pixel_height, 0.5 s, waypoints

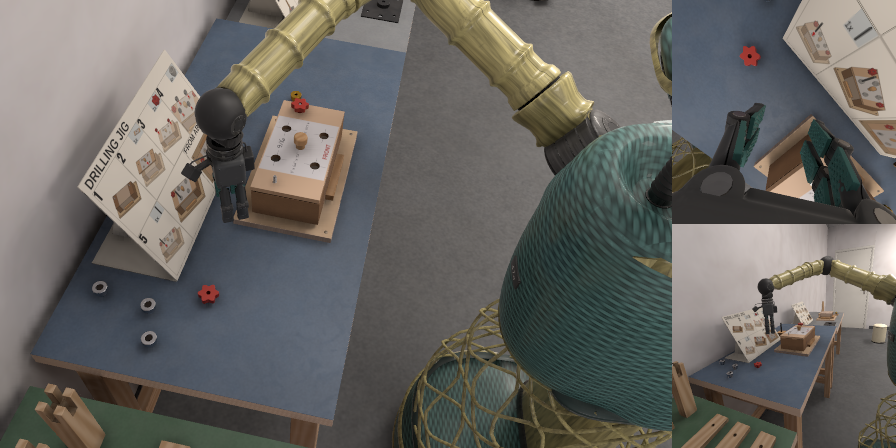R -140 935 768, 1 100 1, -31 0 95, 58. Base. Camera 1115, 6 79 61, 100 -7 0

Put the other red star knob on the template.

R207260125499414501499 B500500500
